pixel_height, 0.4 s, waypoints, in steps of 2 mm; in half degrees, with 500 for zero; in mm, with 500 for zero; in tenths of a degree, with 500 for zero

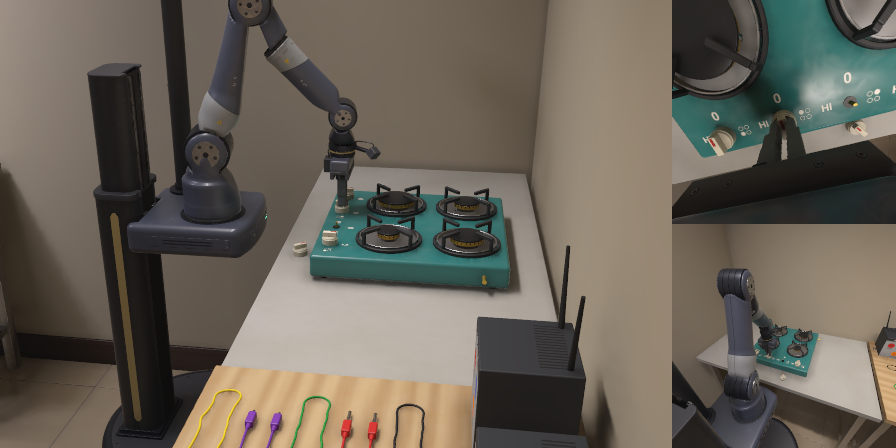R 14 715 1878, 0 100 0, -14 0 -99, 10. Base. Camera 1650, 0 38 92, 100 0 0

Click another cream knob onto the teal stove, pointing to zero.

R341205459500500500490 B500500500
